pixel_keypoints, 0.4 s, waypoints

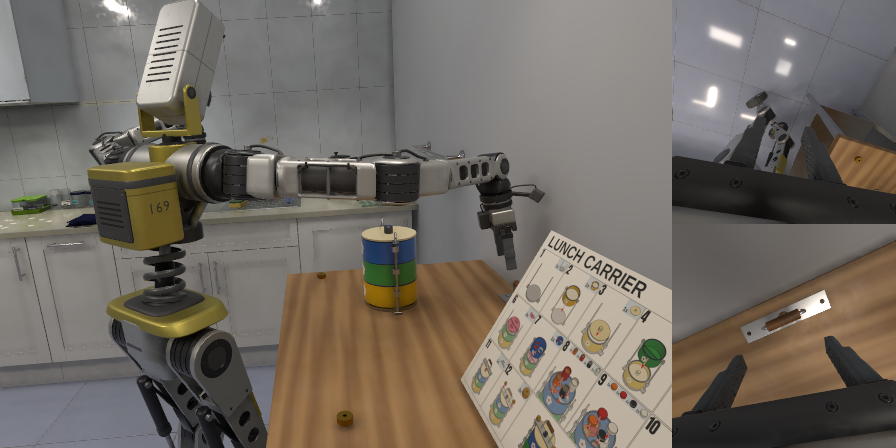R 387 75 1083, 23 95 21, -13 24 -96, 92. L -417 -126 1469, 6 97 24, 99 -10 14, 43. Base. Camera 481, -6 -97 -24

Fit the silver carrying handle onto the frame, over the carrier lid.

R674499497673562501694586500 L360379500 B500500500
